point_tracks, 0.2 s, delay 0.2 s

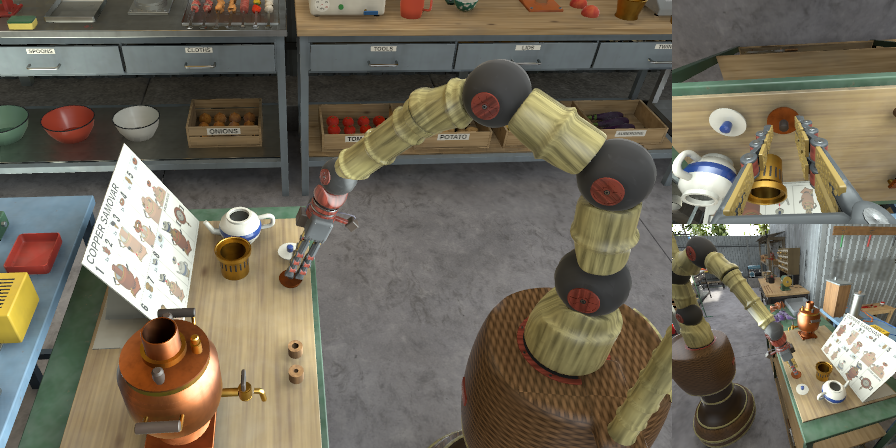R -98 99 1423, -38 73 57, 8 64 -77, 34. Camera 1072, 3 -76 -65
0: (312.3, 227.8, 1.354)
1: (294.6, 256.0, 1.443)
2: (295.2, 271.2, 1.402)

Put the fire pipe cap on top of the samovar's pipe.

0: (309.7, 233.1, 1.365)
1: (292.1, 260.6, 1.454)
2: (292.7, 275.9, 1.413)
